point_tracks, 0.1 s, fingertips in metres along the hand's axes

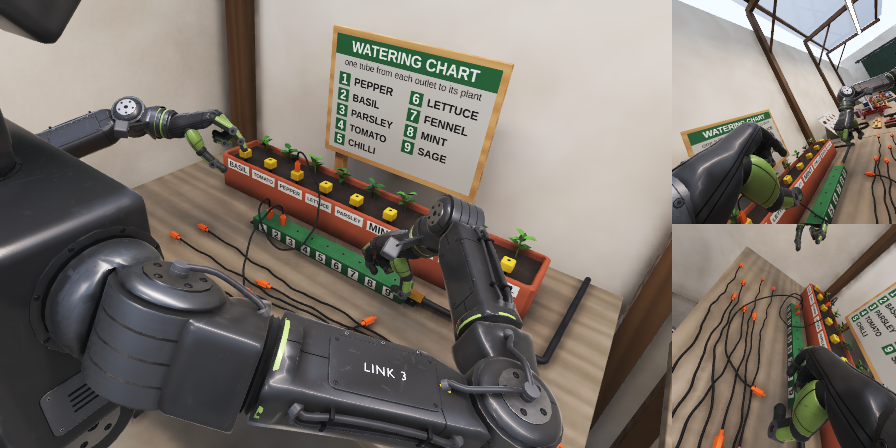R 87 110 825, -7 83 56, -56 -49 66, 26, tips 16 18 106, 16 76 108, 6 43 74, -10 40 66, -22 39 59. L -209 -140 920, 68 70 21, -73 61 32, 33, tips 15 -11 125, 15 -74 125, 7 -44 74, -10 -40 66, -21 -39 59. Base. Camera 664, 8 -83 -56
0: (392.2, 229.3, 0.759)
1: (390.9, 290.9, 0.810)
2: (374.9, 276.1, 0.841)
3 thumb: (0.016, 0.018, 0.106)
4 index: (0.016, 0.076, 0.108)
5 middle: (0.006, 0.043, 0.074)
6 ring: (-0.010, 0.040, 0.066)
7 little: (-0.022, 0.039, 0.059)
10: (187.8, 109.6, 0.895)
11: (223.7, 162.6, 0.928)
12: (240.7, 145.5, 0.912)
13 thumb: (0.015, -0.011, 0.125)
14 index: (0.015, -0.074, 0.125)
15 middle: (0.007, -0.044, 0.074)
16 ring: (-0.010, -0.040, 0.066)
17 little: (-0.021, -0.039, 0.059)
base: (0.000, 0.000, 0.000)

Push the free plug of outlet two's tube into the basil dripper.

0: (385.9, 246.7, 0.784)
1: (385.0, 305.4, 0.835)
2: (369.3, 290.6, 0.866)
4 index: (0.016, 0.076, 0.107)
5 middle: (0.006, 0.044, 0.074)
7 little: (-0.021, 0.039, 0.059)
10: (187.8, 109.5, 0.894)
11: (224.4, 162.0, 0.927)
12: (240.1, 146.2, 0.912)
13 thumb: (0.015, -0.012, 0.125)
14 index: (0.015, -0.073, 0.125)
